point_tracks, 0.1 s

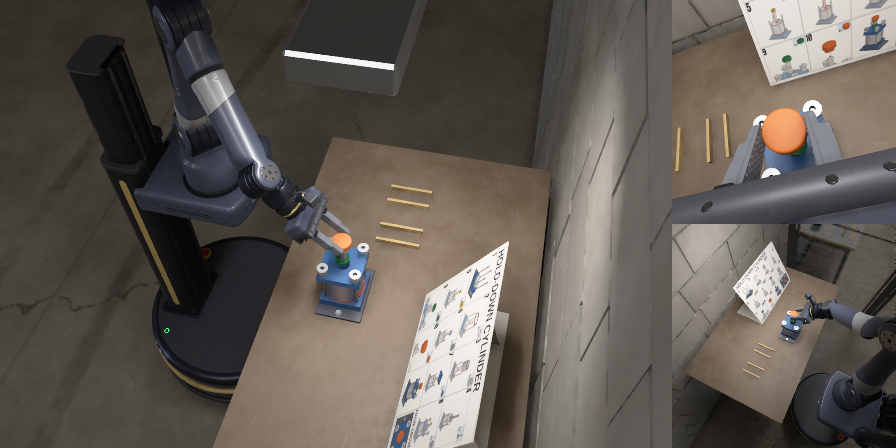R 9 35 1423, 72 57 39, -28 76 -58, 42. Base. Camera 1345, -5 -62 -78
0: (297.1, 207.1, 1.376)
1: (343.0, 228.4, 1.441)
2: (335.0, 250.8, 1.405)
base: (0.000, 0.000, 0.000)

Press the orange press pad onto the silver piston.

0: (297.5, 208.7, 1.379)
1: (342.4, 232.0, 1.441)
2: (335.8, 250.2, 1.412)
